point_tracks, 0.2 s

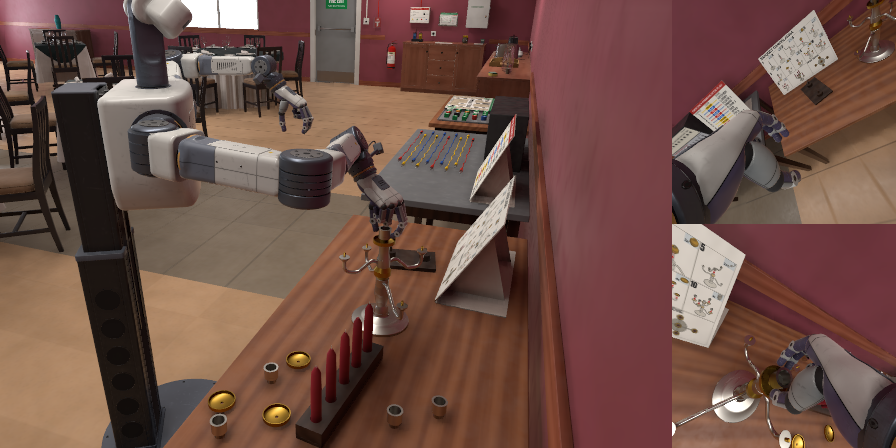R 121 13 1243, -1 92 40, 80 25 -55, 37, tips 14 20 124, 24 71 125, 7 73 125, -10 41 61, -22 40 55. L -140 -320 1714, -2 92 40, -97 -11 21, 55, tips 15 -12 125, 24 -82 125, 6 -82 126, -10 -40 66, -21 -39 59. Base. Camera 769, 2 -92 -40
0: (387.6, 181.6, 1.194)
1: (375.2, 225.5, 1.258)
2: (395.1, 231.5, 1.227)
3: (0.014, 0.020, 0.124)
4: (0.024, 0.071, 0.125)
5: (0.007, 0.073, 0.125)
6: (-0.010, 0.041, 0.061)
7: (-0.022, 0.040, 0.055)
10: (292.6, 91.0, 1.666)
11: (282.6, 126.8, 1.722)
12: (304.0, 128.3, 1.706)
13: (0.015, -0.012, 0.125)
14: (0.024, -0.082, 0.125)
15: (0.006, -0.082, 0.126)
16: (-0.010, -0.040, 0.066)
17: (-0.021, -0.039, 0.059)
base: (0.000, 0.000, 0.000)

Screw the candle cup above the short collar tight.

0: (387.5, 181.6, 1.194)
1: (374.4, 226.1, 1.255)
2: (395.2, 231.0, 1.230)
3: (0.014, 0.021, 0.124)
6: (-0.010, 0.040, 0.065)
7: (-0.022, 0.040, 0.058)
10: (292.6, 91.0, 1.666)
11: (282.5, 126.8, 1.722)
12: (304.0, 128.3, 1.706)
17: (-0.022, -0.039, 0.059)
